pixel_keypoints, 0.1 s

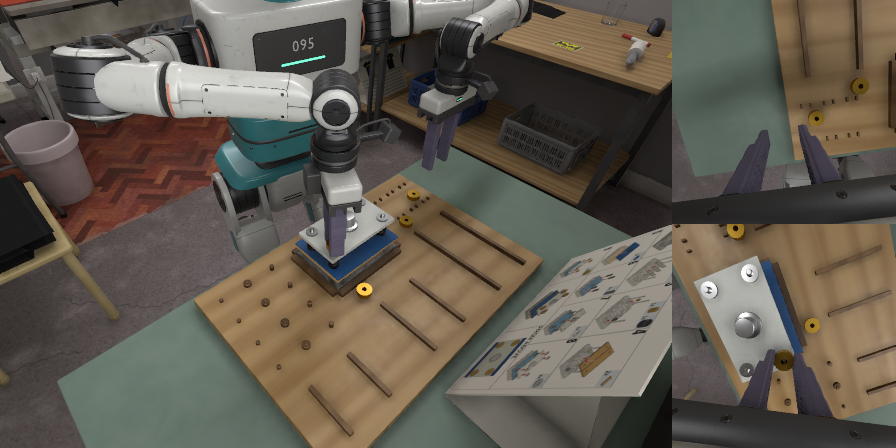R -3 30 690, -1 73 69, 24 67 -70, 26. L 222 -145 902, -1 72 69, -74 46 -50, 42. Base. Camera 619, 1 -72 -69

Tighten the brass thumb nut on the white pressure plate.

R498443498493507507501544492 L608328500
